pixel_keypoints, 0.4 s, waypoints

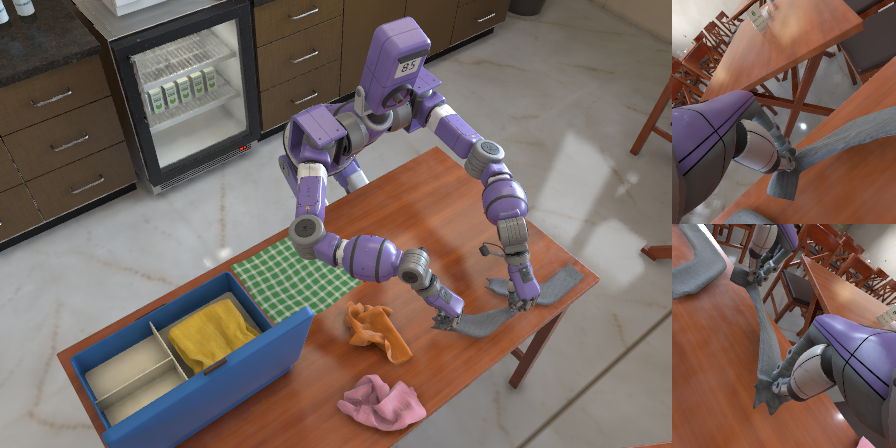R 291 252 1626, -1 65 76, 92 30 -25, 0, tips 14 38 125, 21 49 125, 4 49 126, -13 47 122. L 485 224 1657, -2 66 75, -43 -68 59, 0, tips 15 -38 126, 21 -51 126, 4 -50 126, -13 -47 122. Base. Camera 1486, 3 -64 -77

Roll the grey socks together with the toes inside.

R623590505t502516494i499493497m500494497r500500500 L696572504681605505688617502t502483495i500507497m500505497r500500500
